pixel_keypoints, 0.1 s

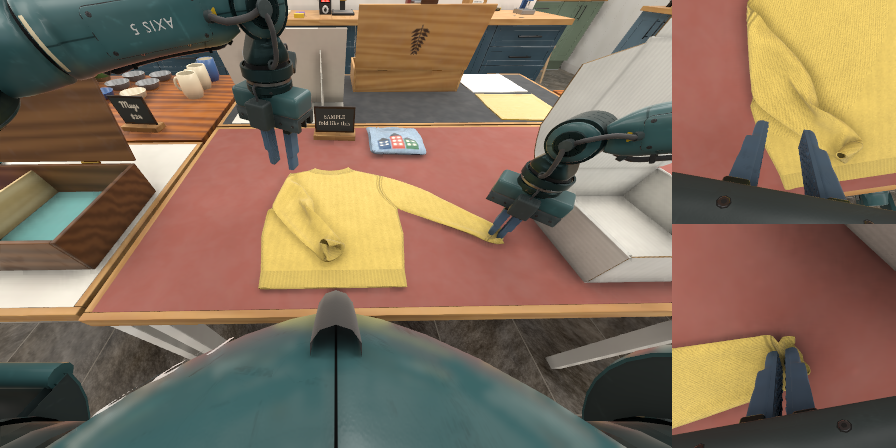R 344 14 475, -1 65 76, 76 49 -42, 5. L -98 -121 418, -2 64 77, 91 33 -25, 30. Base. Head 0 49. Camera 381, 0 -66 -75

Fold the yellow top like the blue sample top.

R698445506652504507667516502 L421287544449395534426388531
